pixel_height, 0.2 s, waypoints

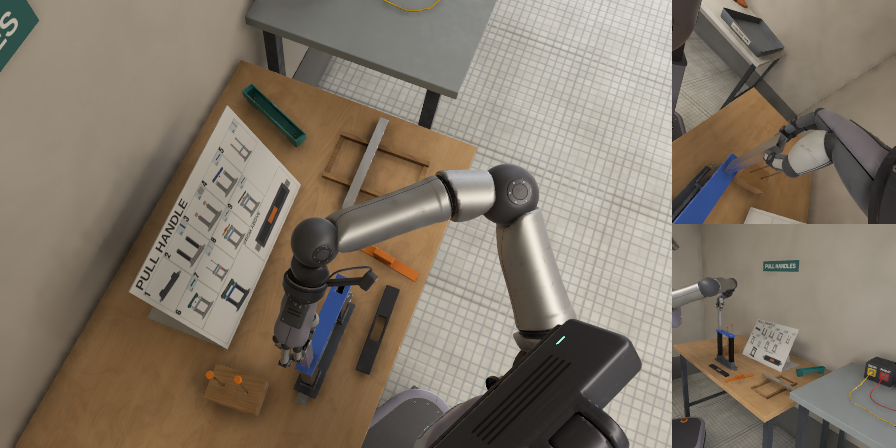R -42 985 192, 3 99 -10, -42 -7 -91, 23, tips 17 24 103, 18 55 105, 5 65 106, -8 34 55. Base. Camera 1349, 1 93 37, 100 -1 0

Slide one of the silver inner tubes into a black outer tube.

R303352284501500502485t500509498i500490498m500500500r500500500 B500500500
